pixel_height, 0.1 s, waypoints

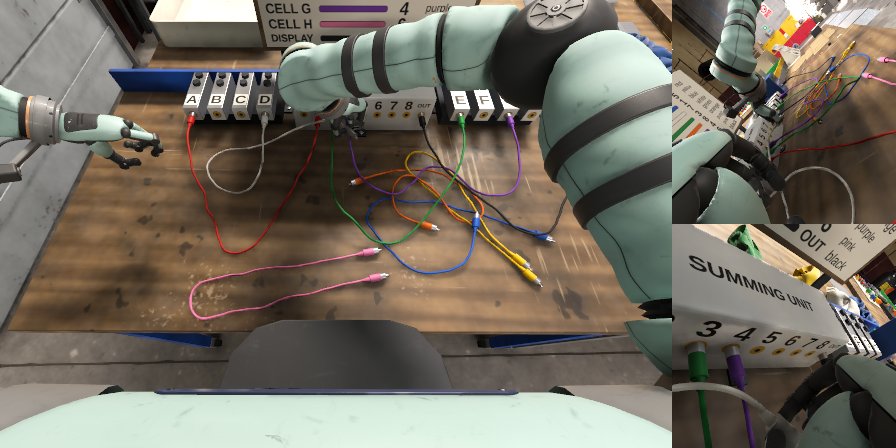R 27 449 441, 0 100 0, 81 0 59, 2, tips 15 28 90, 15 48 93, 5 38 53. L -319 387 319, 28 96 8, -91 29 -28, 14, tips 14 -21 91, 15 -58 92, 6 -37 62. Base. Head 0 57. Camera 528, 0 89 45, 100 0 0

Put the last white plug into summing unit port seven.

R348132082501500500498t503520488i505480485m500500500 L147160143500500500501t499500500i500500500m500500500 B536488498 E501499
